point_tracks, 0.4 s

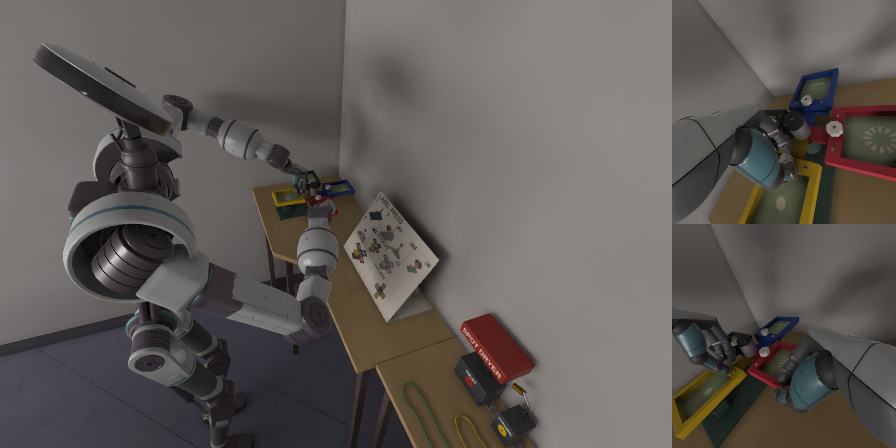R -94 -55 1555, -50 16 85, 76 -38 52, 1, tips 23 42 153, 26 70 155, 9 56 78. L -179 -165 1658, -4 78 62, -48 53 -70, 14, tips 30 -39 153, 34 -76 156, 7 -70 153. Base. Camera 1019, 3 -78 -62
0: (327.0, 205.6, 1.453)
1: (312.5, 211.8, 1.550)
2: (316.1, 210.1, 1.561)
3: (0.023, 0.042, 0.153)
4: (0.026, 0.070, 0.155)
5: (0.009, 0.056, 0.078)
10: (297.3, 167.1, 1.583)
11: (296.2, 190.6, 1.646)
12: (300.1, 187.3, 1.670)
13: (0.030, -0.039, 0.153)
14: (0.034, -0.076, 0.156)
15: (0.007, -0.070, 0.153)
base: (0.000, 0.000, 0.000)

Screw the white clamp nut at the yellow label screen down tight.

0: (327.0, 205.5, 1.455)
1: (312.4, 211.7, 1.551)
2: (315.8, 210.1, 1.562)
3: (0.022, 0.071, 0.141)
4: (0.029, 0.043, 0.142)
5: (0.009, 0.055, 0.079)
10: (298.1, 167.5, 1.582)
11: (296.1, 191.7, 1.640)
12: (301.7, 187.1, 1.674)
13: (0.026, -0.031, 0.153)
14: (0.034, -0.085, 0.155)
15: (0.007, -0.082, 0.154)
